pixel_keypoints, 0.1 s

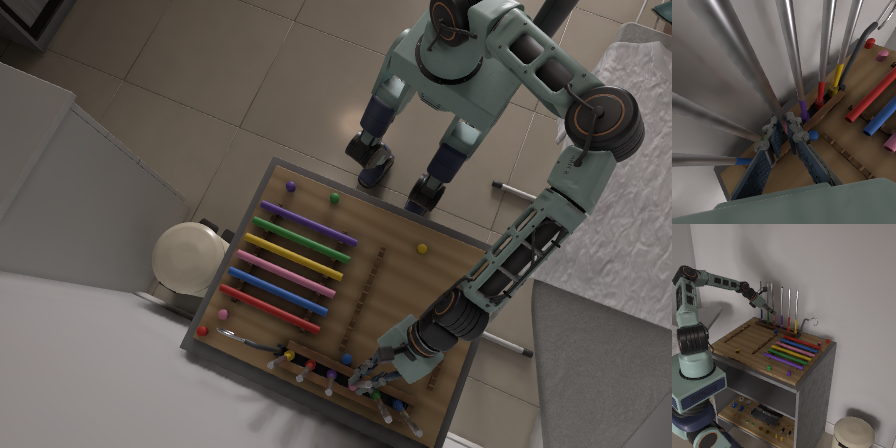R 51 312 903, -54 60 60, -59 -77 23, 10. Base. Camera 1100, -1 -22 -97

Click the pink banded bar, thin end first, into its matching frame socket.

R558710490524748502519734498 B500500500
